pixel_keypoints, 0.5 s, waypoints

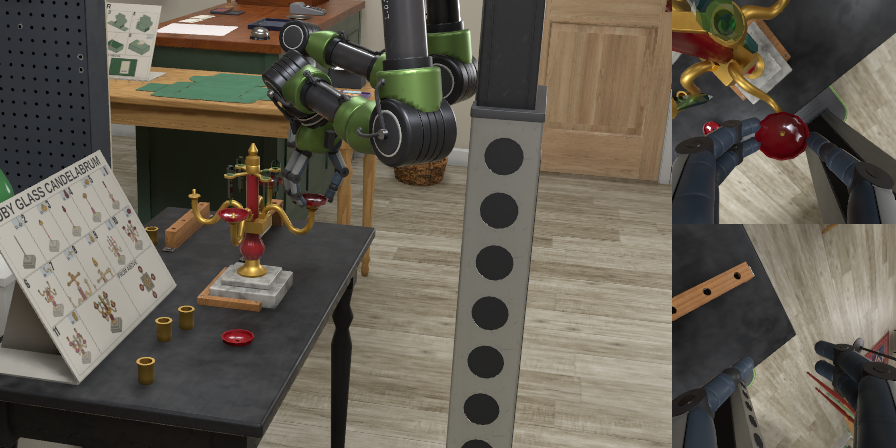R -48 -177 2189, 27 73 63, 53 -66 53, 65, tips 0 -42 146, 12 40 146, -12 40 147. L -40 -52 1854, -9 94 33, 85 -10 52, 47, tips 0 32 145, 12 -32 146, -12 -32 146. Base. Camera 1491, 3 -95 -32

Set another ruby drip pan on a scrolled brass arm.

R461312500466397499488360501t500499500i500500500m500500500 L483367501494458502460463500t500504500i500497500m500497500 B500500500
